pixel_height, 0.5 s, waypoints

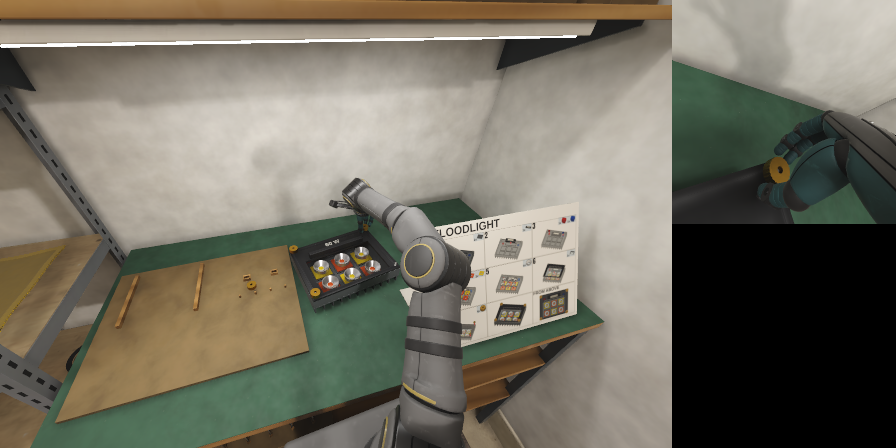R 95 545 680, 0 100 -1, 49 1 87, 33, tips 12 16 104, 18 62 105, 3 62 105. Base. Camera 620, 0 62 79, 100 0 0

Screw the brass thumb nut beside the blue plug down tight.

R363225076502474500500t499499500i500500500m500500500 B500500500
